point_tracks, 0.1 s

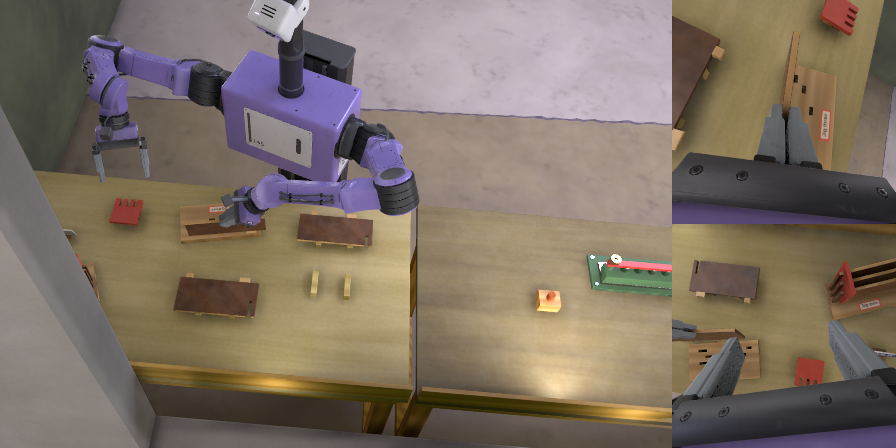R -519 -123 1680, 4 90 43, -97 14 -21, 94. L -295 -10 1829, -67 35 65, -11 -92 39, 7. Base. Camera 1666, 6 -55 -83
0: (115.0, 125.9, 1.628)
1: (147.5, 170.0, 1.692)
2: (99.6, 175.9, 1.668)
10: (251.3, 202.7, 1.751)
11: (224.4, 214.8, 1.834)
12: (224.9, 224.0, 1.823)
base: (0.000, 0.000, 0.000)

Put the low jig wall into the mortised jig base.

0: (115.1, 125.9, 1.628)
1: (147.6, 170.0, 1.692)
2: (99.8, 175.9, 1.668)
10: (243.0, 182.4, 1.797)
11: (216.3, 200.8, 1.871)
12: (216.7, 207.0, 1.861)
